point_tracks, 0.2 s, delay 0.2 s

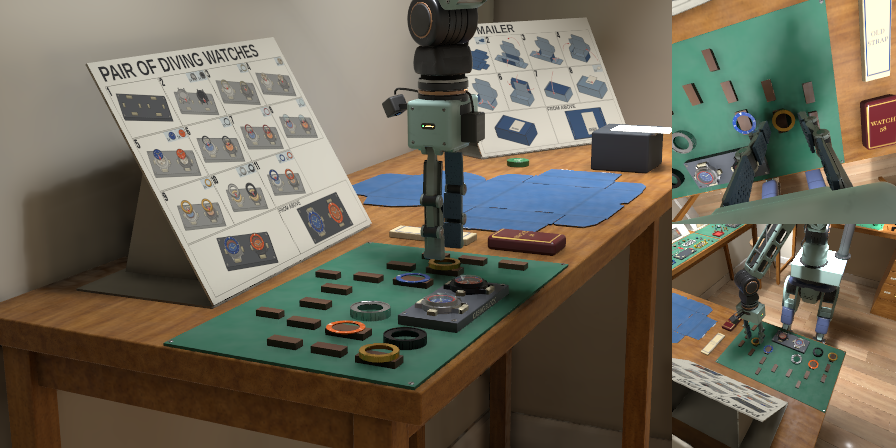R 141 17 1458, 3 97 23, 47 -22 86, 51. Base. Camera 399, -2 -97 -23
0: (442.5, 144.9, 1.430)
1: (432.3, 242.4, 1.427)
2: (453.5, 230.1, 1.488)
base: (0.000, 0.000, 0.000)

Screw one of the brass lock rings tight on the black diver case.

0: (442.7, 157.7, 1.434)
1: (432.6, 254.9, 1.431)
2: (453.7, 242.1, 1.492)
